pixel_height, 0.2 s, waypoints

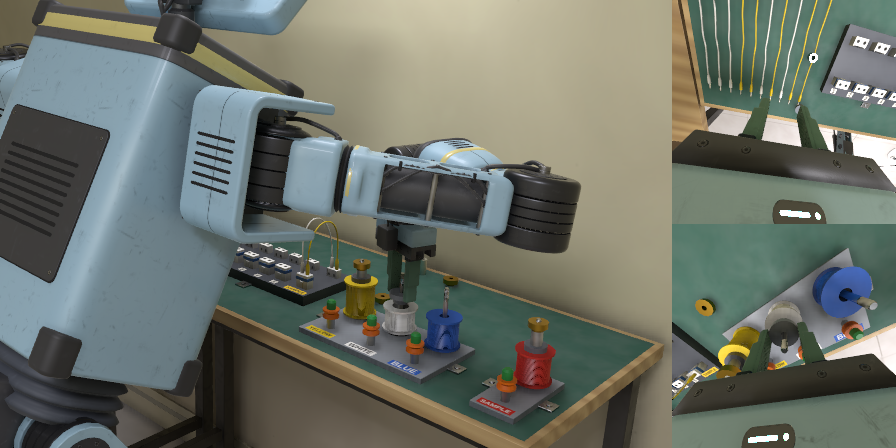R 127 520 1294, 0 100 1, 47 1 -88, 38. L -318 444 1672, -1 100 0, 73 0 -68, 39. Base. Camera 605, 1 30 95, 100 -3 0

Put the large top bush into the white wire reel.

R401297068500500500490 L171177160500500499500 B500500500
